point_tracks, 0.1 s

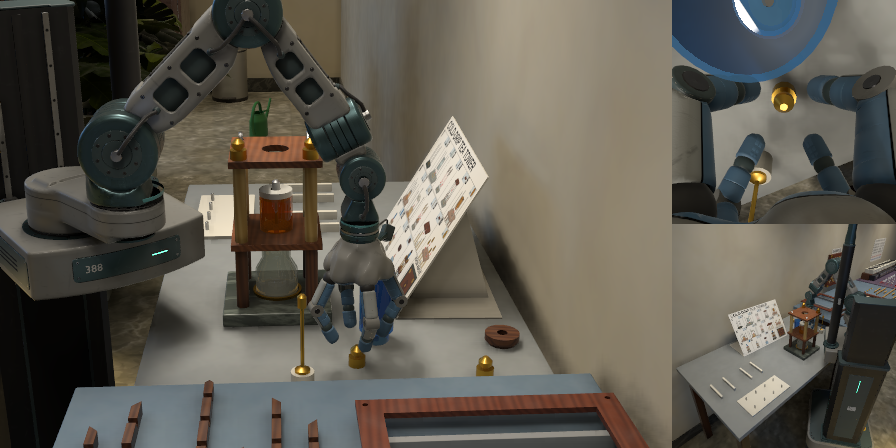R 34 168 1475, -1 93 36, 27 34 -90, 61, tips 0 -40 157, 40 0 157, 0 40 157, -40 0 157. Base. Camera 1459, 0 -94 -35
0: (358.0, 259.3, 1.433)
1: (349.6, 317.7, 1.512)
2: (364.3, 340.7, 1.439)
3: (0.000, -0.040, 0.157)
4: (0.040, 0.000, 0.157)
5: (0.000, 0.040, 0.157)
6: (-0.040, 0.000, 0.157)
base: (0.000, 0.000, 0.000)

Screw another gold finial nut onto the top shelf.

0: (357.3, 263.4, 1.436)
1: (349.2, 321.7, 1.514)
2: (363.6, 344.3, 1.442)
3: (0.000, -0.038, 0.157)
4: (0.038, 0.000, 0.157)
5: (0.000, 0.039, 0.157)
6: (-0.038, 0.000, 0.157)
